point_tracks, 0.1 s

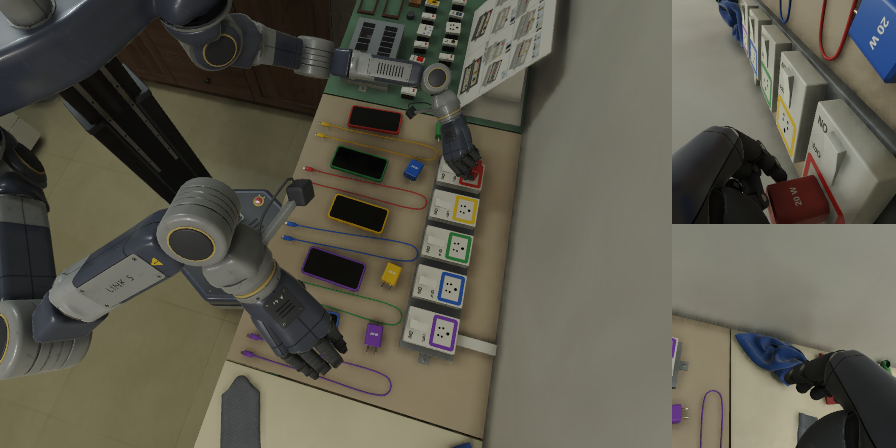R -36 137 530, 3 36 93, 69 67 -28, 96, tips 15 -12 123, 21 106 124, 4 106 125, -13 107 122, -28 104 102. L 350 -152 955, 75 42 51, 28 -90 33, 35, tips 15 -12 124, 15 -81 126, 6 -43 76, -10 -41 66, -21 -39 59. Base. Camera 920, -4 -36 -93
0: (299.4, 306.6, 0.418)
1: (283.1, 290.0, 0.546)
2: (337.7, 350.0, 0.513)
3: (0.015, -0.012, 0.123)
4: (0.021, 0.106, 0.124)
5: (0.004, 0.106, 0.125)
6: (-0.013, 0.107, 0.122)
7: (-0.028, 0.104, 0.102)
10: (442.6, 139.3, 0.894)
11: (472.5, 155.1, 0.964)
12: (469.2, 173.2, 0.946)
13: (0.015, -0.012, 0.124)
14: (0.015, -0.081, 0.126)
15: (0.006, -0.043, 0.076)
16: (-0.010, -0.041, 0.066)
17: (-0.021, -0.039, 0.059)
base: (0.000, 0.000, 0.000)

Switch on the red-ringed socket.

0: (296.2, 306.5, 0.416)
1: (280.8, 290.0, 0.545)
2: (335.4, 350.1, 0.512)
10: (426.7, 133.7, 0.902)
11: (458.4, 147.9, 0.971)
12: (454.5, 166.3, 0.956)
13: (0.015, -0.012, 0.125)
14: (0.015, -0.082, 0.126)
15: (0.006, -0.043, 0.074)
16: (-0.010, -0.041, 0.065)
